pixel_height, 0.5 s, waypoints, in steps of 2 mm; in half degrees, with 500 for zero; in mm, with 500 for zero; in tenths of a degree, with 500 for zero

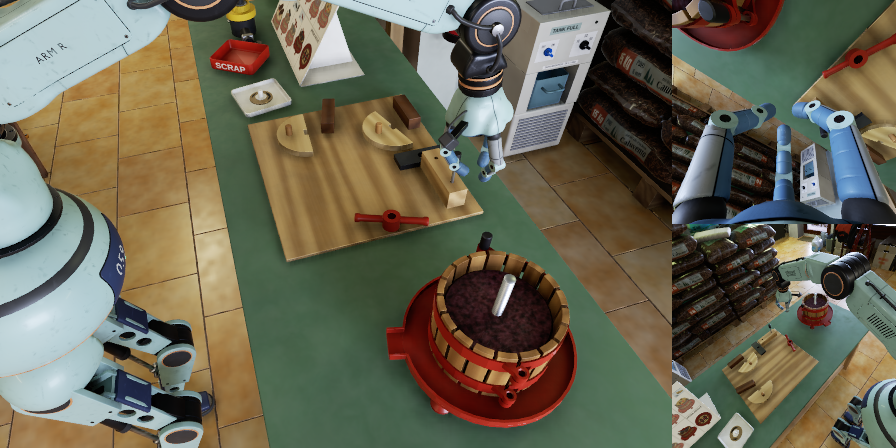R 212 532 604, 15 99 -2, -37 7 93, 23, tips 0 -20 146, 17 10 147, -17 10 147. Base. Camera 1491, -2 74 67, 100 3 0

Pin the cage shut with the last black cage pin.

R464141470494427497499t500499500i500500500m500500500
